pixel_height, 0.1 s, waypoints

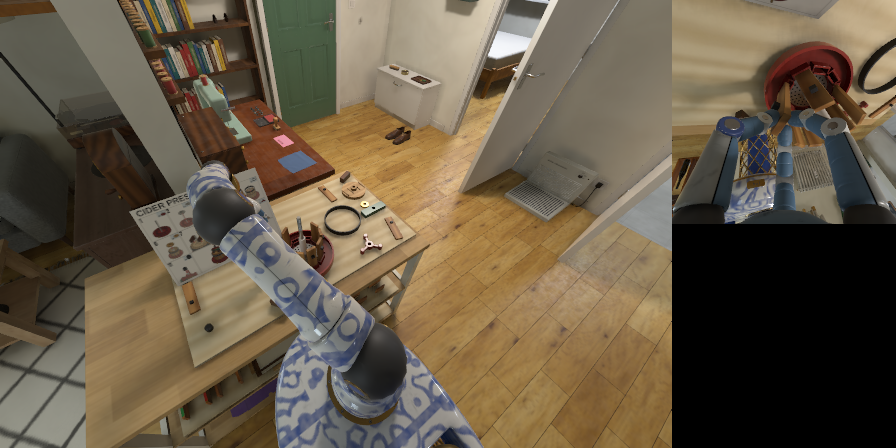R -244 664 537, 33 94 -5, 92 -31 24, 9, tips 0 -14 146, 10 7 146, -10 7 146. Base. Camera 855, 0 75 66, 100 0 0

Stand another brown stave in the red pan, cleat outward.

R266233184500497491491t500514492i496491496m504491496 B500500500
